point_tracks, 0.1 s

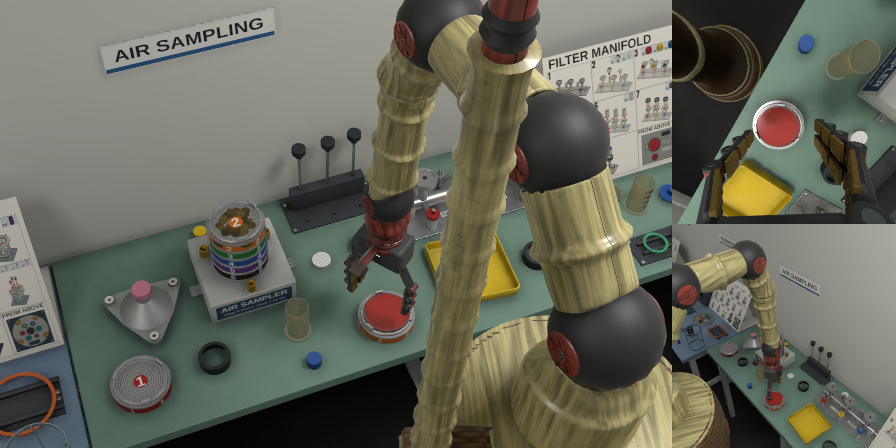R 83 128 1698, -1 62 79, -83 -45 34, 95. Base. Camera 1500, 1 -62 -78
0: (383.2, 253.9, 1.604)
1: (406.6, 307.3, 1.679)
2: (353.9, 277.7, 1.718)
base: (0.000, 0.000, 0.000)

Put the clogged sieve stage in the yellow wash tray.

0: (361.4, 234.7, 1.585)
1: (395.5, 289.5, 1.660)
2: (324.1, 260.2, 1.699)
